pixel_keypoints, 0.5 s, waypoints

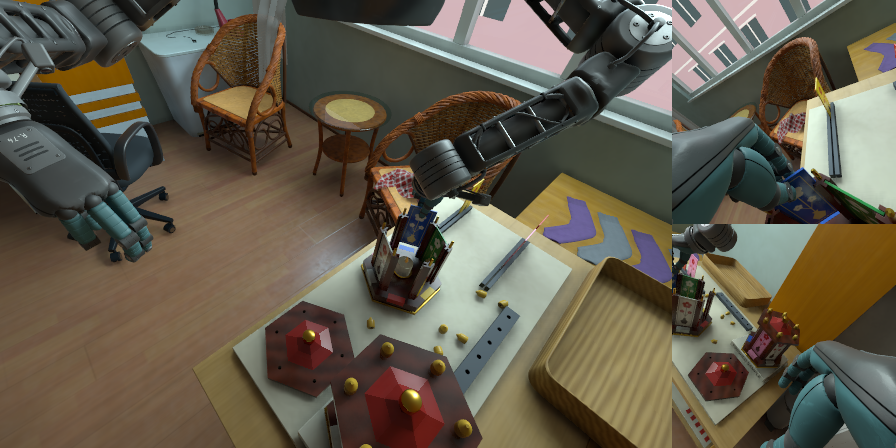R -269 12 364, -7 68 73, 88 39 -28, 63, tips 15 8 124, 23 86 125, 6 86 126, -10 40 66. L 199 -29 682, -6 64 77, -33 71 -62, 0, tips 15 -41 125, 24 -54 126, 6 -54 125, -10 -43 56. Base. Camera 1438, 7 -68 -73

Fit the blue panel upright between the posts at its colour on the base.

R220386501258495499302533503t499500500i500500500m500500500r500500500 L597440546580502537582490542t502483494i498509496m499508496r500500500 B500500500
